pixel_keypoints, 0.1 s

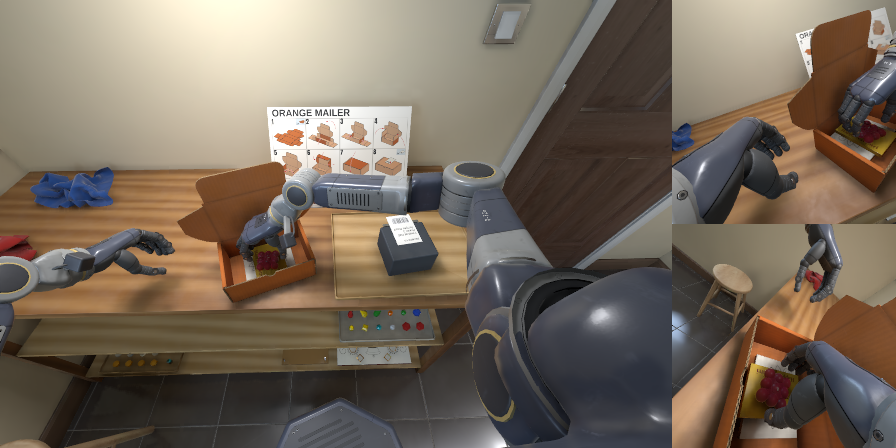R -177 79 664, 0 65 76, -100 2 -2, 68, tips 15 5 125, 21 88 125, 4 89 126, -12 89 122, -27 91 109. L -387 80 588, 40 46 79, 3 85 -52, 33, tips 15 -23 124, 21 -70 125, 4 -70 126, -12 -71 122, -27 -73 109. Base. Head -21 49. Camera 1414, 0 -66 -75

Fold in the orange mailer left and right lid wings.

R418497493447543494412545494t500500500i500500500m500501500r500500500l500500500 L270518500324566503330538497t500500500i500500500m500500500r500500500l501501500 B500500500
